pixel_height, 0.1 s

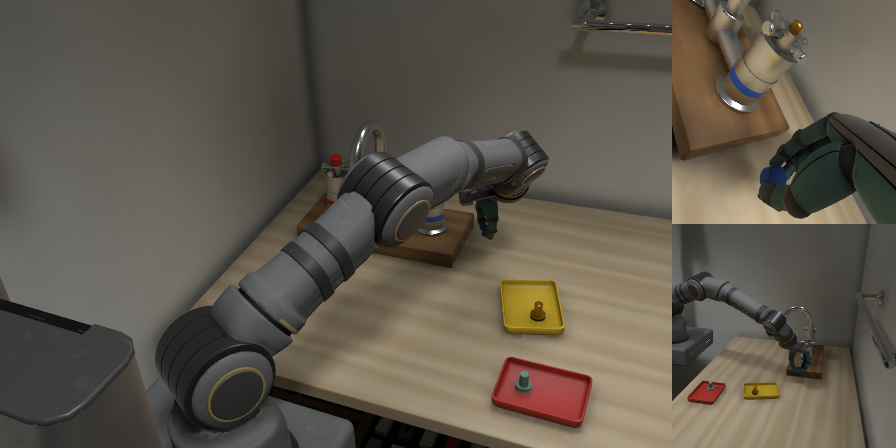R 202 701 1043, 0 100 0, -8 0 100, 15, tips 13 25 104, 18 52 105, 3 51 105. Base. Camera 763, -4 54 84, 100 8 0

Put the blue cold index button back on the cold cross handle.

R481197119500500500485t501512496i499493498m500494498 B500500500
